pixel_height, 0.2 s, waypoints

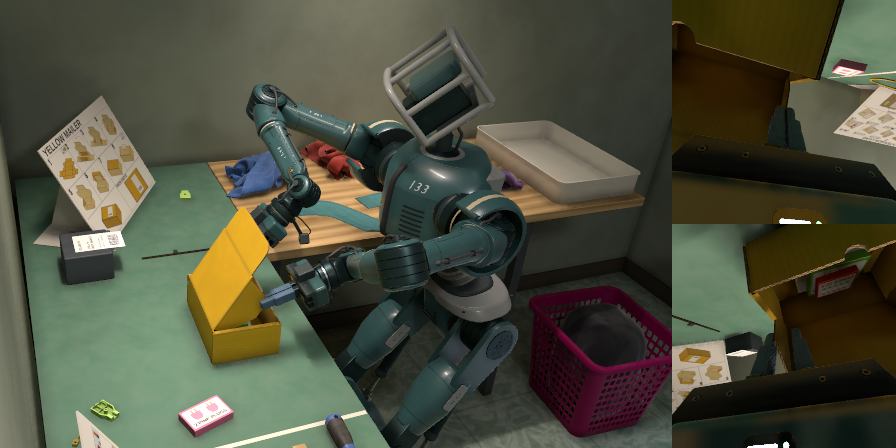R -150 856 1401, -68 69 -26, 32 -5 -95, 22. L -71 860 1225, -88 26 -41, 43 4 -90, 2. Base. Camera 991, 4 48 88, 100 -9 0

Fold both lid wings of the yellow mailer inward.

R237251138500500500499 L264301131500500500498 B500500500
